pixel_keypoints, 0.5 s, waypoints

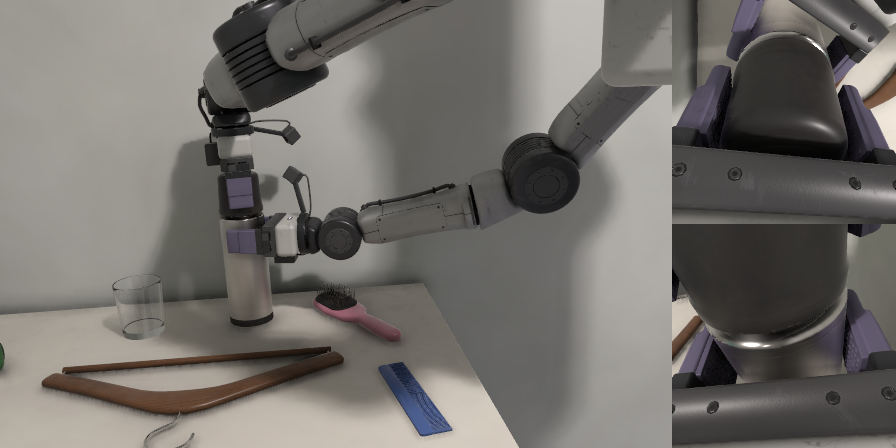R -162 18 998, -99 2 14, 14 -25 96, 73. L -163 -47 982, 7 97 24, 21 22 -95, 73. Camera 408, -6 -97 -24

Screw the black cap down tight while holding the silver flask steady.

R475514501399527507412507495 L397354501395467508412452494
